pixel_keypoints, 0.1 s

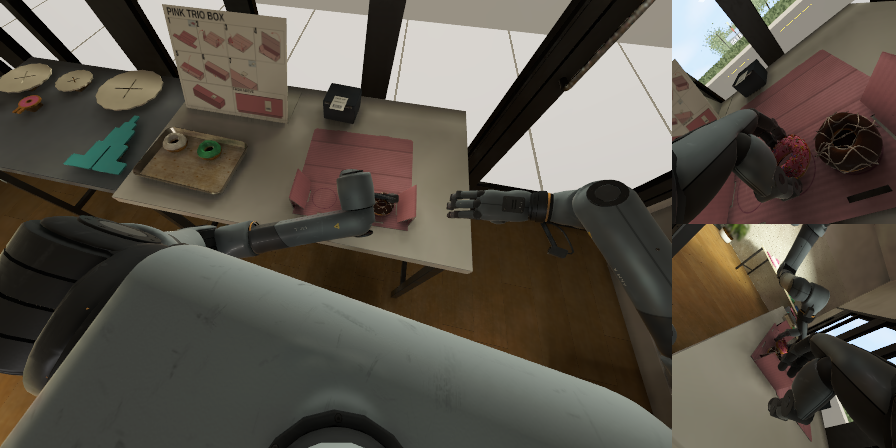R 326 -27 584, -25 2 97, -95 -17 -24, 42, tips 16 18 123, 26 76 125, 6 76 124, -15 76 121. L 55 -83 687, 0 43 90, 1 90 -43, 51, tips 17 -12 123, 27 -80 125, 6 -78 124, -15 -73 121. Base. Head 19 64. Camera 613, 0 -44 -90

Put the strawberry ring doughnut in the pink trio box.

R670478500t500500500i500500500m500500500r500500500 L520423511517479504515441515t500511501i501487501m500486501r499483501 B500500500
